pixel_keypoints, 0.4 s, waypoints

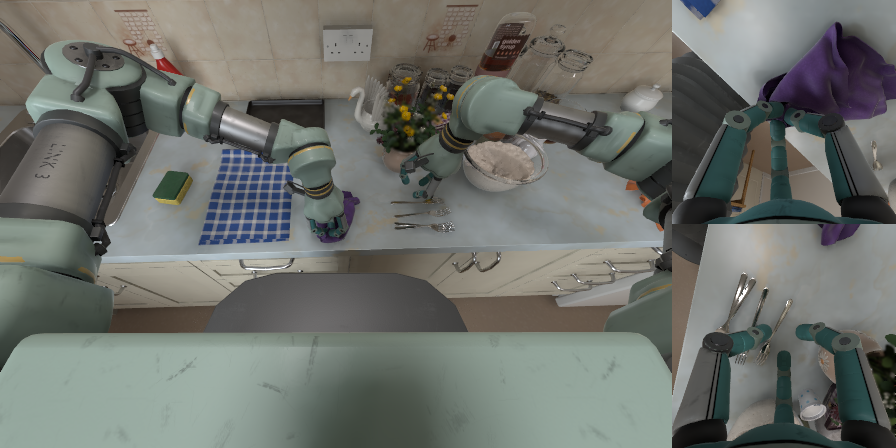R 199 -97 615, -18 41 89, 0 -91 42, 32, tips 0 -25 146, 21 12 147, -21 12 146. L -12 14 617, 14 56 81, 1 -82 57, 3, tips 0 6 144, 12 -2 147, -1 -9 141. Base. Head 0 60. Camera 1485, 0 -50 -87

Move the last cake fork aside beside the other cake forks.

R606392500580456497577425503i500500500m500500500 L485463510494495523494522493t500519502i510489500m480497506 B500500500
